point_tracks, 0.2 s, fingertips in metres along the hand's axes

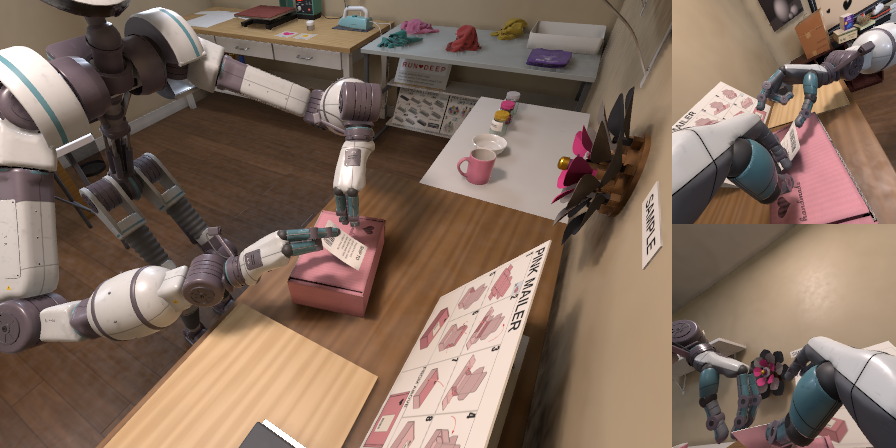R -31 29 751, 86 -17 48, 44 -24 -87, 49, tips 22 11 153, 21 105 155, 9 55 93. L 31 -23 848, 6 75 66, 12 -66 74, 8, tips 22 -44 153, 30 -73 154, 6 -73 155. Base. Camera 698, -6 -74 -67
0: (265.3, 249.1, 0.694)
1: (313.8, 240.2, 0.781)
2: (327.1, 233.5, 0.721)
3 thumb: (0.022, 0.011, 0.153)
4 index: (0.021, 0.105, 0.155)
5 middle: (0.009, 0.055, 0.093)
10: (346.1, 169.7, 0.770)
11: (348.9, 209.3, 0.859)
12: (347.8, 217.0, 0.838)
13 thumb: (0.022, -0.044, 0.153)
14 index: (0.030, -0.073, 0.154)
15 middle: (0.006, -0.073, 0.155)
base: (0.000, 0.000, 0.000)

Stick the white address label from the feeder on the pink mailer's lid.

0: (263.6, 254.5, 0.707)
1: (311.5, 245.2, 0.794)
2: (324.4, 239.0, 0.735)
4 index: (0.021, 0.106, 0.155)
5 middle: (0.009, 0.054, 0.092)
10: (346.9, 182.7, 0.748)
11: (350.3, 221.3, 0.839)
12: (348.5, 230.1, 0.817)
13 thumb: (0.022, -0.042, 0.153)
14 index: (0.030, -0.074, 0.154)
